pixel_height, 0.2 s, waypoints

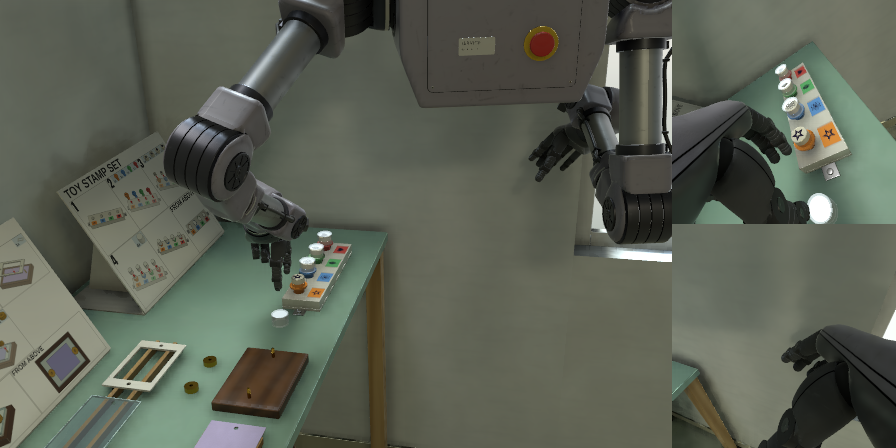R 403 527 1487, -57 81 10, 20 1 98, 96, tips 15 -12 123, 26 105 124, 5 106 125, -16 106 122, -40 102 103. L -138 662 1299, 1 100 0, -6 0 -100, 51, tips 15 -13 124, 23 -79 125, 5 -80 125, -11 -40 66, -27 -38 59. Base. Camera 759, -2 39 92, 100 4 0

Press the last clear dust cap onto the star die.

R538167231500500500500 L278299051500474500499t500500500i500500500m500500500r500500500l500500500 B500500500
